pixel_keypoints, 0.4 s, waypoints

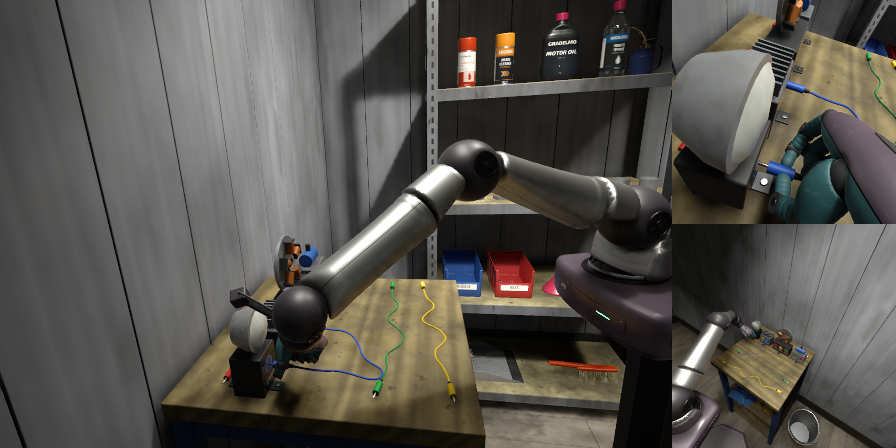R -96 266 739, -31 88 37, 27 -29 92, 0, tips 18 35 106, 19 56 108, 6 45 63, -10 43 56, -22 42 51. Base. Camera 498, -7 -96 -29

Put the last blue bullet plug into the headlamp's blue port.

R460637504441717507444710500t503522486i505480486m500499501r500500500l500500500 B500500500
